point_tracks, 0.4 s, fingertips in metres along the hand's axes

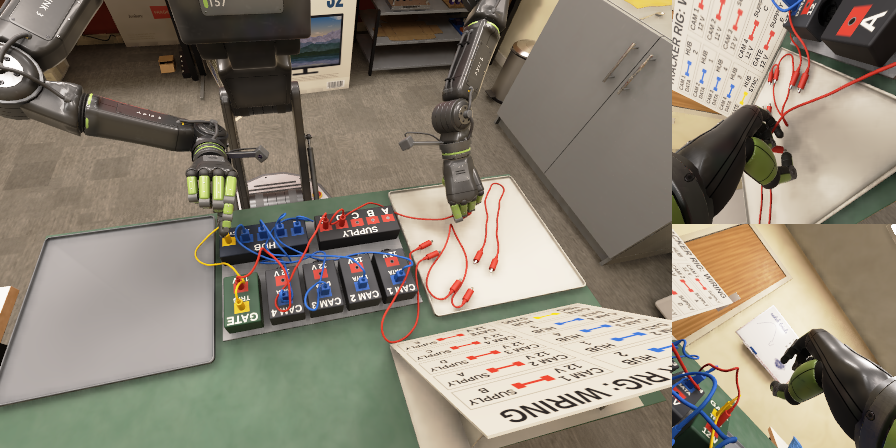R -182 3 517, 9 98 -17, 41 -20 -89, 19, tips 15 23 124, 15 70 125, 6 44 75, -10 40 66, -22 39 59. L 287 -33 766, 27 53 80, -3 -83 56, 14, tips 17 -27 107, 17 -67 108, 6 -43 74, -10 -41 66, -21 -39 59. Base. Camera 625, 5 -56 -82
0: (221.5, 155.9, 0.538)
1: (222.8, 227.1, 0.535)
2: (225.0, 222.5, 0.500)
3 thumb: (0.015, 0.023, 0.124)
4 index: (0.015, 0.070, 0.125)
5 middle: (0.006, 0.044, 0.075)
6 ring: (-0.010, 0.040, 0.066)
7 little: (-0.022, 0.039, 0.059)
10: (454.5, 177.3, 0.670)
11: (451.2, 203.9, 0.775)
12: (454.6, 215.1, 0.756)
13 thumb: (0.017, -0.027, 0.107)
14 index: (0.017, -0.067, 0.108)
15 middle: (0.006, -0.043, 0.074)
16 ring: (-0.010, -0.041, 0.066)
17 little: (-0.021, -0.039, 0.059)
base: (0.000, 0.000, 0.000)

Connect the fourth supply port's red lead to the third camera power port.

0: (221.4, 155.9, 0.538)
1: (222.7, 227.1, 0.535)
2: (224.9, 222.5, 0.500)
5 middle: (0.006, 0.043, 0.075)
6 ring: (-0.010, 0.040, 0.065)
7 little: (-0.022, 0.039, 0.060)
10: (454.5, 177.5, 0.671)
11: (447.2, 191.1, 0.800)
12: (458.8, 229.2, 0.735)
13 thumb: (0.016, 0.011, 0.123)
14 index: (0.019, -0.104, 0.125)
15 middle: (0.004, -0.103, 0.125)
16 ring: (-0.014, -0.091, 0.123)
17 little: (-0.027, -0.081, 0.107)
